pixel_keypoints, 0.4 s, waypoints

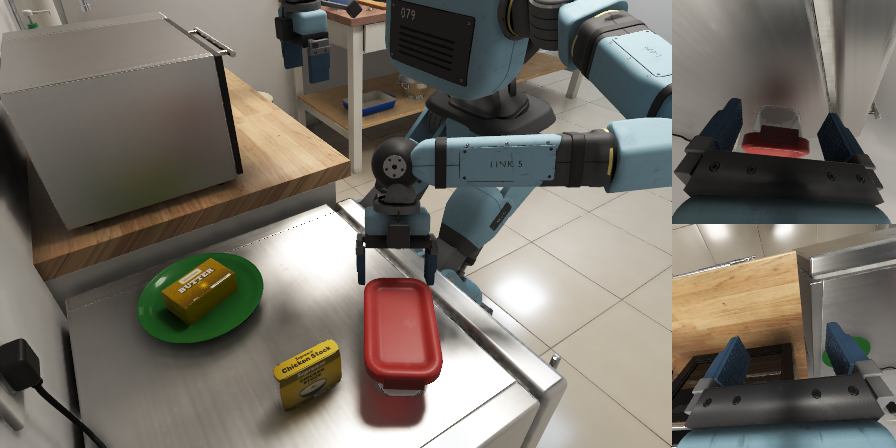R -58 -300 829, 3 80 60, 52 50 -69, 94. L 93 78 680, 2 96 26, 100 0 -6, 94. Camera 1376, -3 -80 -60

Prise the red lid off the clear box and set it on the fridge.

R464163500 L575434366598550413543549411
